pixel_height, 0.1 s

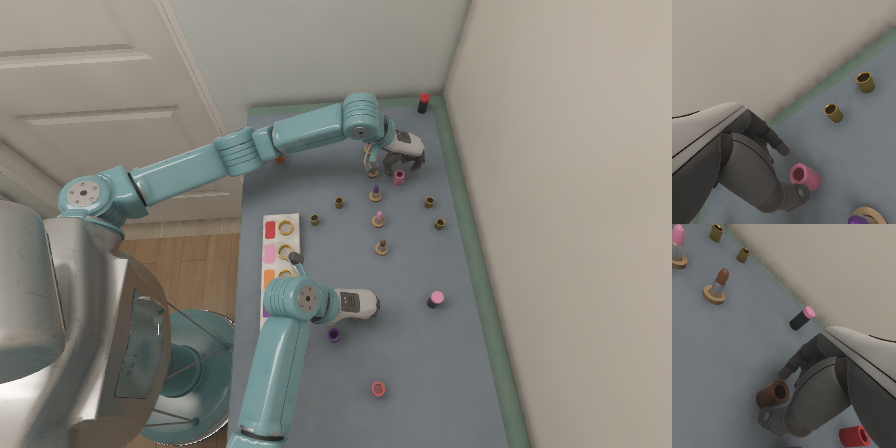R 18 760 167, 0 100 1, 100 0 5, 26, tips 15 19 124, 16 76 125, 6 44 74. L 136 737 499, 0 100 0, -97 0 -23, 26, tips 15 -18 124, 15 -75 125, 6 -43 75. Base. Camera 799, -3 90 44, 100 3 0

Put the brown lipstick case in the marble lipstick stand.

R354311038500500500494t500505500i500496500m500500500 L401169062500500500499t500500501i500500500m500500500 B500500500
